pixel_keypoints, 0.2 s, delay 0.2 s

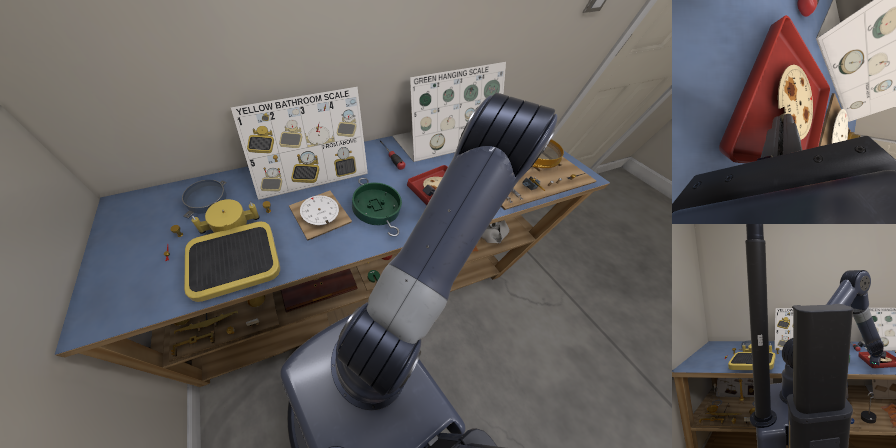R 370 -93 887, 16 -22 96, 12 -96 -24, 3. Base. Camera 675, 0 -61 -79

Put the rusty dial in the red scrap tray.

R616465500605461499606456502 B500500500
